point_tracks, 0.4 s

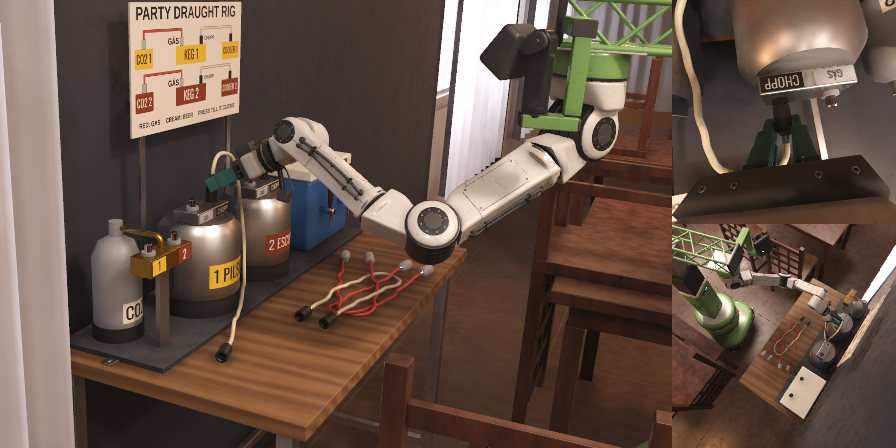R -252 -88 1677, -86 37 35, -26 27 -93, 23. Camera 696, 6 -95 -29
0: (262.5, 158.4, 1.635)
1: (219.1, 179.0, 1.697)
2: (210.9, 183.6, 1.656)

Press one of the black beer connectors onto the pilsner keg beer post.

0: (262.0, 164.1, 1.638)
1: (217.2, 187.1, 1.690)
2: (213.4, 189.3, 1.671)
